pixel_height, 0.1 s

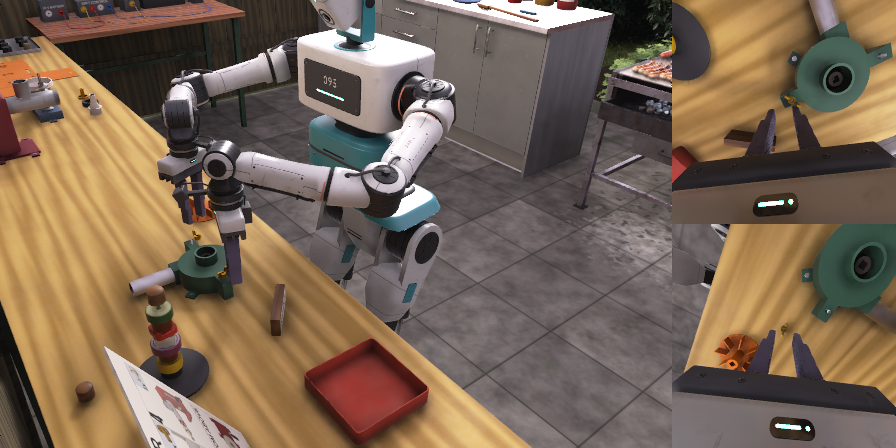R -344 723 1195, 0 100 0, -53 0 -85, 32. L -210 724 965, 0 100 0, -31 0 95, 32. Base. Camera 792, 0 53 85, 100 0 0

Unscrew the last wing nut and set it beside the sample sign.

R193214070 L223269068501500500501 B500500500
